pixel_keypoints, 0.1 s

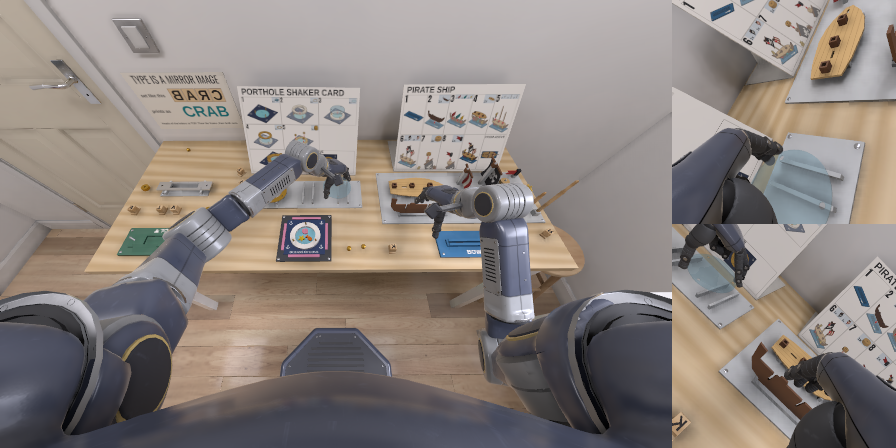R 256 -21 629, 0 53 85, -18 -83 52, 96, tips 15 -12 123, 21 106 124, 4 106 125, -13 107 122, -28 104 102. L 2 -129 791, 0 52 85, -68 63 -38, 95, tips 14 4 124, 21 -108 123, 3 -104 127, -9 -37 59, -21 -38 54. Base. Head 0 58. Camera 667, 0 -53 -85

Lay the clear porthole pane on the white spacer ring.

R607445499598514499582463499 L491416458485470460500441465t500495501i500498499m500505501r500500500l501500501 B500500500
